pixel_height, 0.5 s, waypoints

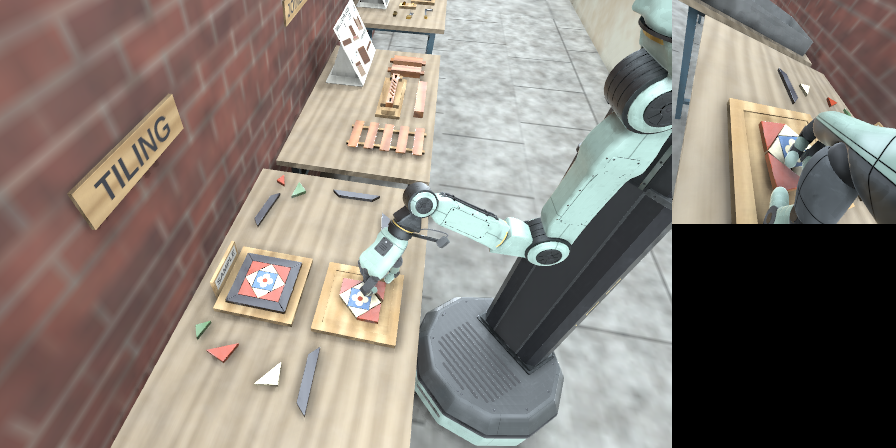R 117 866 569, 0 100 0, -78 0 -62, 18, tips 23 30 129, 23 80 131, 8 54 76, -13 52 68. Base. Camera 894, 0 74 68, 100 0 0

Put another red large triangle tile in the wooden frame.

R377287023500500500485t500509496i501490496m500500500r500500500 B500500501
